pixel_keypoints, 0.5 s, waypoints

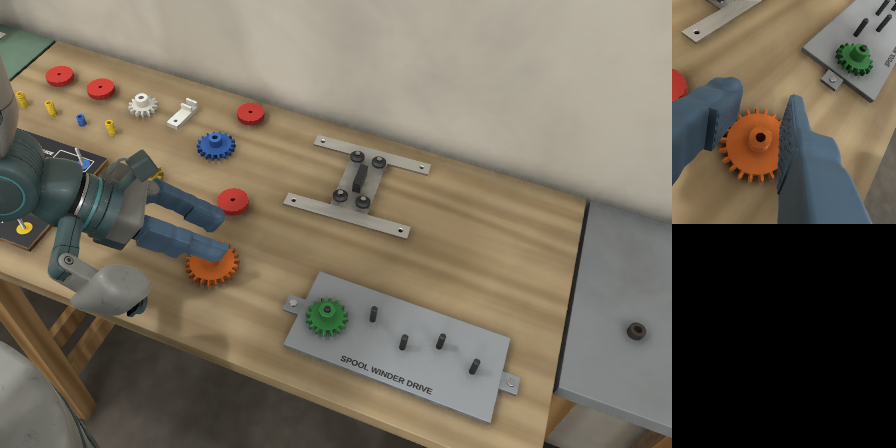R -152 30 774, 77 33 55, 10 78 -61, 33. Camera 685, 4 -62 -78

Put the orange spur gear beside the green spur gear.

R292506528
